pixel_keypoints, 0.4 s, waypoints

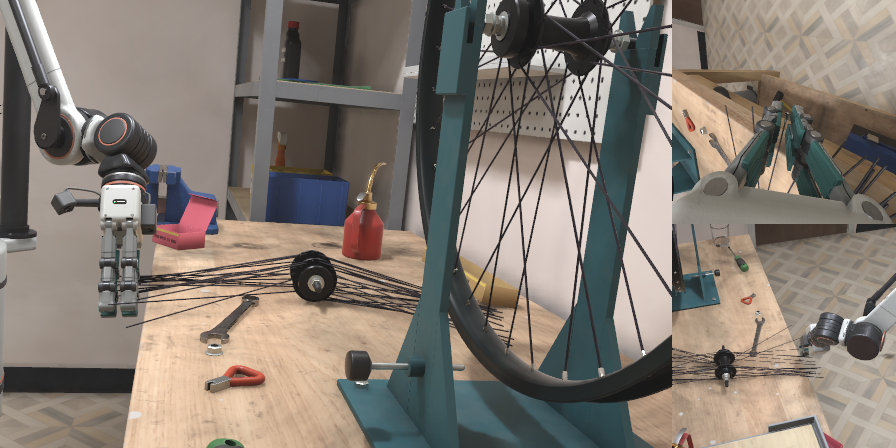R -296 104 970, 9 90 -43, -17 44 88, 13. Camera 275, 10 -98 -15

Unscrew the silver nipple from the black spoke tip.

R284483437282617497283610499
